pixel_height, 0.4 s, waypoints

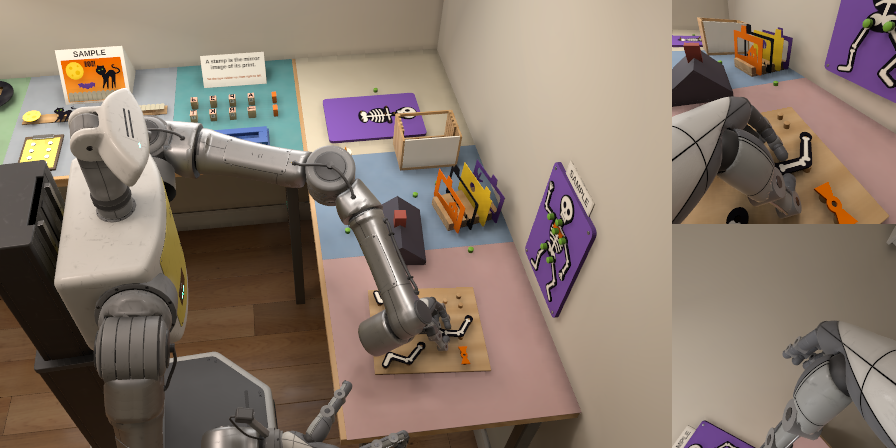R 55 939 438, 73 -3 68, 68 0 -73, 104, tips 9 -10 133, 25 112 135, 7 113 135, -11 113 131. L 247 1214 754, 64 77 -7, -14 2 -99, 10, tips 16 -30 122, 19 -64 124, 7 -47 80, -11 -44 71. Base. Camera 1233, 0 75 66, 100 0 0

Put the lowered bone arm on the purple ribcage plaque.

R371411294500500500500 L447331019500500500491t500494501i500508500m500500500r500500499 B500500500
